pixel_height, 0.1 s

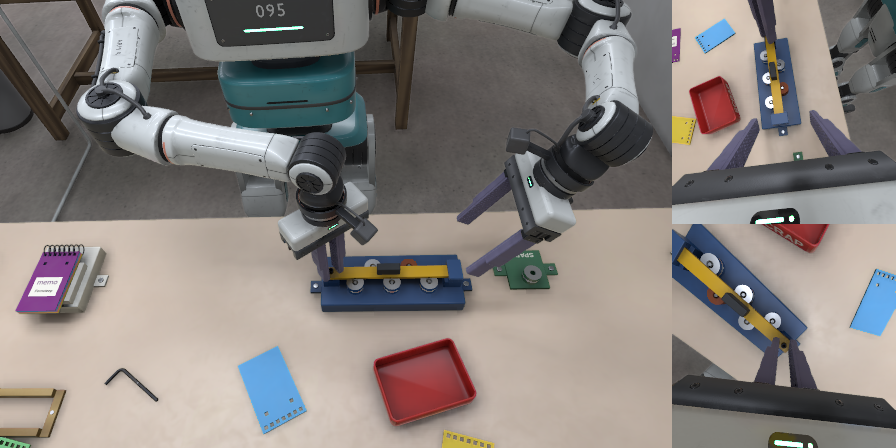R -44 659 384, 0 100 0, -83 0 -56, 17. L 188 605 395, -47 88 1, 2 0 100, 90. Base. Camera 730, -4 81 59, 100 5 0

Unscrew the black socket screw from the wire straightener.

R330267071500554500500 L471241125 B500500500
